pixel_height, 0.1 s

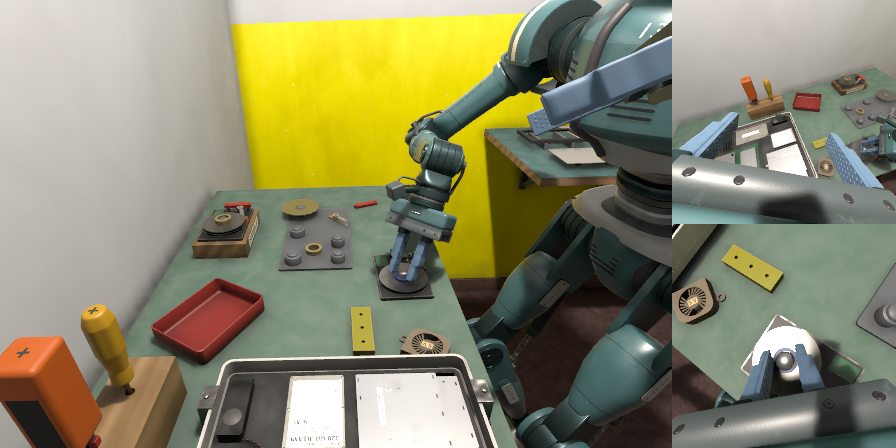R 107 429 590, -33 87 -35, -73 0 69, 29. L 162 80 306, -87 46 18, 35 33 87, 110. Base. Camera 461, -2 49 87, 100 3 0

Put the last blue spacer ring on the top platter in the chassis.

R402269032500500500515
